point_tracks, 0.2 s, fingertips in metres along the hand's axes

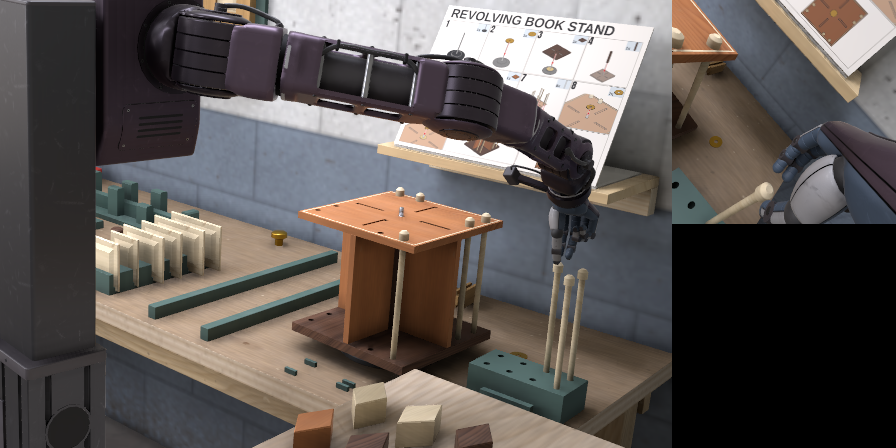R 351 46 1574, -7 96 27, 49 -21 85, 26, tips 13 20 104, 20 59 105, 5 58 105, -8 34 55, -18 33 50. Base. Camera 696, 6 -96 -27
0: (569.9, 178.1, 1.541)
1: (555.6, 256.2, 1.554)
2: (564.3, 249.4, 1.593)
3 thumb: (0.013, 0.020, 0.104)
4 index: (0.020, 0.059, 0.105)
5 middle: (0.005, 0.058, 0.105)
6 ring: (-0.008, 0.034, 0.055)
7 little: (-0.018, 0.033, 0.050)
base: (0.000, 0.000, 0.000)

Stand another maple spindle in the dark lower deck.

0: (567.7, 187.4, 1.546)
1: (553.4, 265.2, 1.560)
2: (562.2, 258.2, 1.598)
3 thumb: (0.012, 0.020, 0.104)
